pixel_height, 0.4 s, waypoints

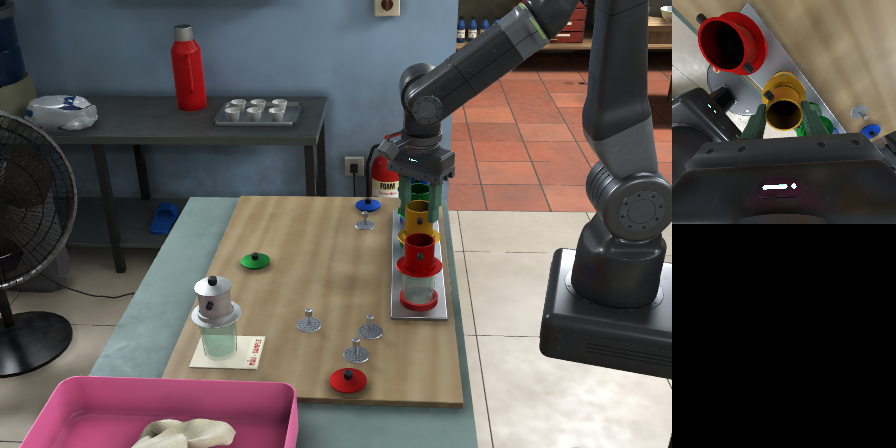R 135 602 1176, 0 100 0, -77 0 64, 49. Base. Camera 748, -1 47 88, 100 2 0

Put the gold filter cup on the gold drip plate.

R418216134500500500517 B500500500
